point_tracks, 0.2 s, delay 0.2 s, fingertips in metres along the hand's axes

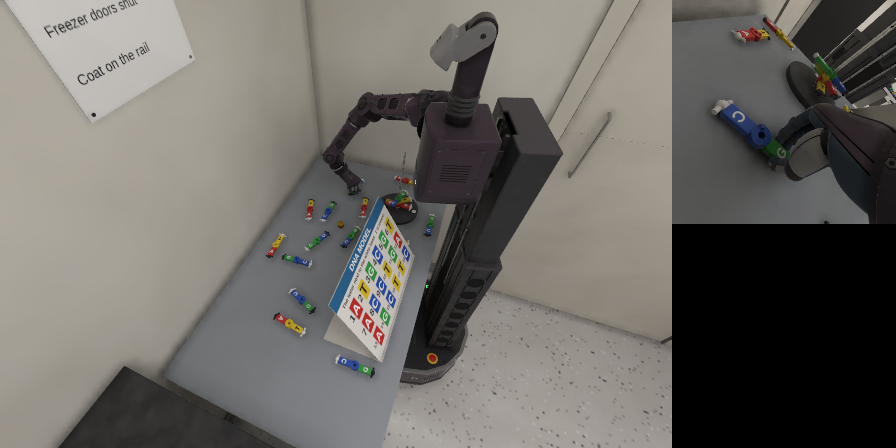R 80 -152 1420, 5 65 76, 89 32 -33, 14, tips 13 25 104, 19 52 105, 5 51 105, -8 34 54, -18 33 48. Base. Camera 1752, -5 -65 -76
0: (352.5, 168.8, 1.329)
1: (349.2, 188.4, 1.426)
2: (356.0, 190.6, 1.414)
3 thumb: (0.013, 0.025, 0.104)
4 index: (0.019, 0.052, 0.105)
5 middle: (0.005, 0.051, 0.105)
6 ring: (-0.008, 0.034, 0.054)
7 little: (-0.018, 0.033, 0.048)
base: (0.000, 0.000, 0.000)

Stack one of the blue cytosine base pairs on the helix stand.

0: (352.7, 162.4, 1.299)
1: (350.7, 183.3, 1.393)
2: (354.8, 184.6, 1.386)
3 thumb: (0.014, 0.042, 0.099)
4 index: (0.019, 0.043, 0.102)
5 middle: (0.005, 0.042, 0.102)
6 ring: (-0.008, 0.034, 0.051)
7 little: (-0.017, 0.033, 0.046)
